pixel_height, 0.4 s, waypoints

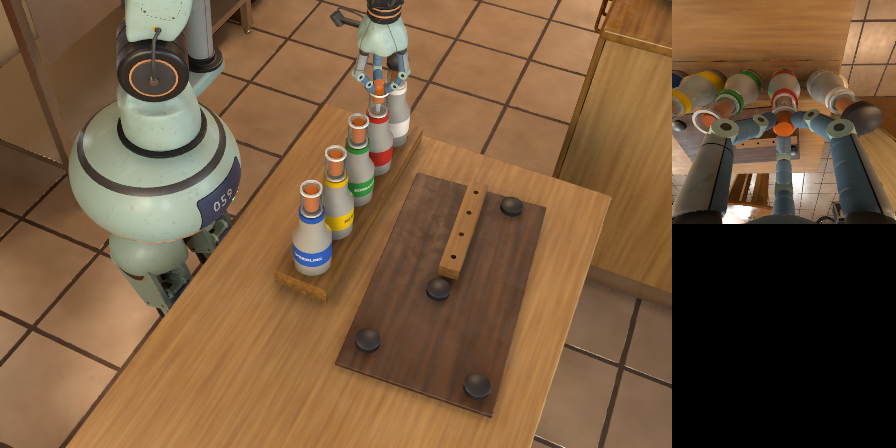R 93 889 1112, 1 100 1, 83 -1 56, 20, tips 0 -18 146, 16 8 146, -15 9 146. Base. Camera 1145, 1 76 65, 100 -1 0

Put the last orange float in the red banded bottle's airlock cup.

R379082257500500500507t500496500i504502500m496502500 B500500500
